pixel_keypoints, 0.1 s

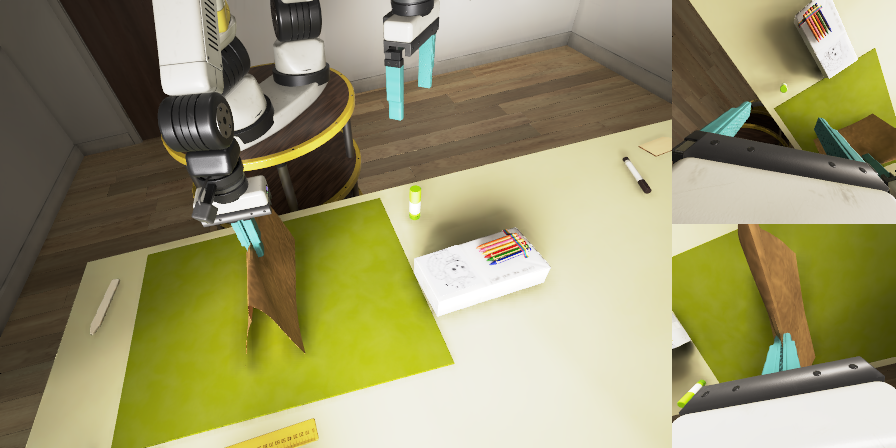R -146 45 684, 14 68 72, -98 19 1, 2. L 138 -234 685, 13 68 72, -54 66 -53, 110. Camera 663, -13 -69 -72

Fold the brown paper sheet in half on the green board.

R401454441428530447419531450 L575203500558334500588283500
